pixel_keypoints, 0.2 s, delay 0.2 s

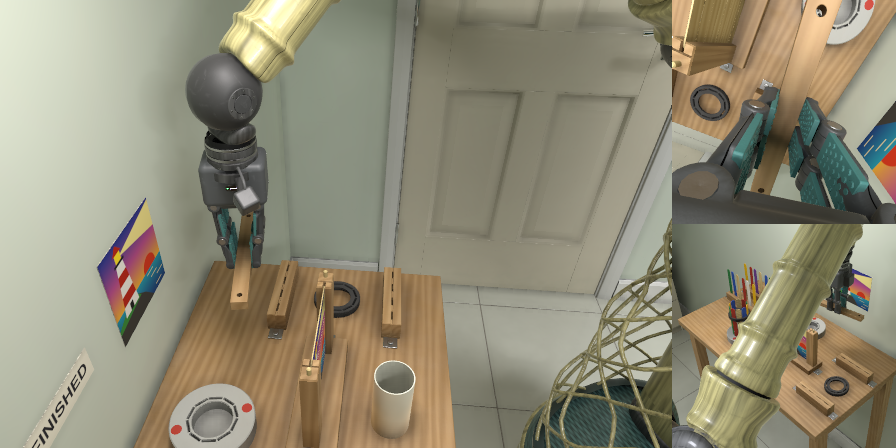R -130 33 746, -1 80 60, -100 3 -5, 21. Base. Camera 691, 0 -80 -60

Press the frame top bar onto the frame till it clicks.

R447473405459587412444586416 B500500500
